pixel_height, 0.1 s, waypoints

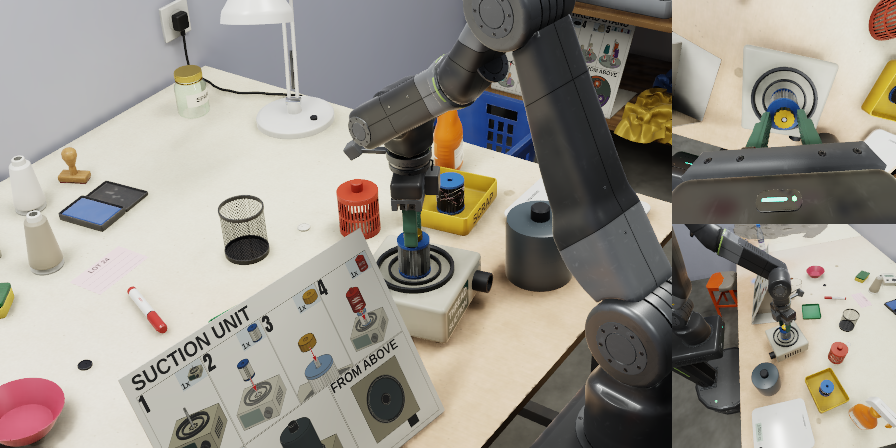R 41 1005 1468, 0 100 0, 17 0 99, 37. Camera 1157, -4 56 83, 100 8 0

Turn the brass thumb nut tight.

R412230151500421500500
